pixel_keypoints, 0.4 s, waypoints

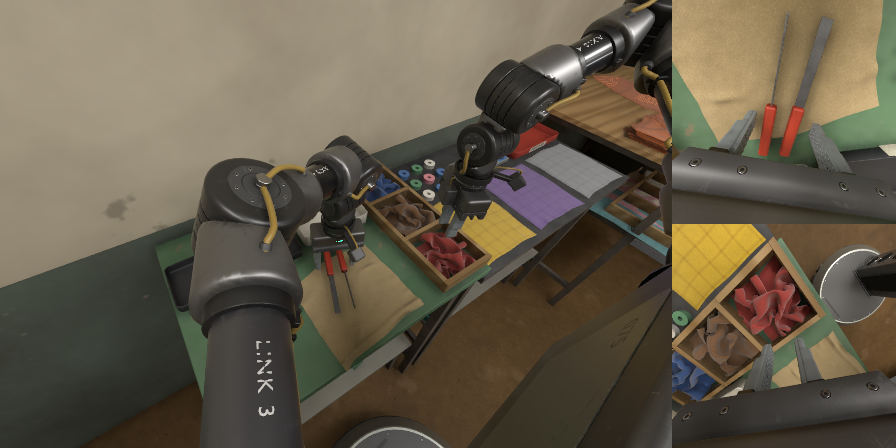R 243 2 654, -4 68 74, 13 73 -67, 29. L -2 89 716, -5 68 74, -98 11 -16, 71. Base. Camera 615, 5 -67 -74

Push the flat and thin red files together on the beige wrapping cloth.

R630436500 L491507497470561498508554498 B500500500
